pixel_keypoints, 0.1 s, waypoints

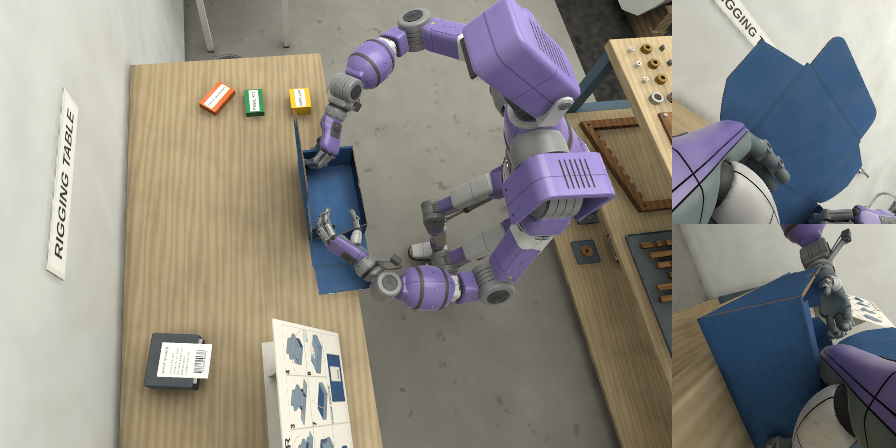R -69 -184 1399, -67 47 57, 23 87 -44, 11, tips 16 35 123, 20 62 124, 4 60 125, -12 59 121. L 10 -25 1280, -11 -87 48, 93 7 35, 53, tips 21 -15 125, 21 -83 125, 4 -83 125, -9 -86 122. Base. Camera 2108, 6 -39 -92

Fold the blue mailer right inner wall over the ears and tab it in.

R500359508473399500475407502t502524489i500487496m500491496r500497499 L508548509517488508488485507t494504500i500500500m500501500r496502500 B499500500
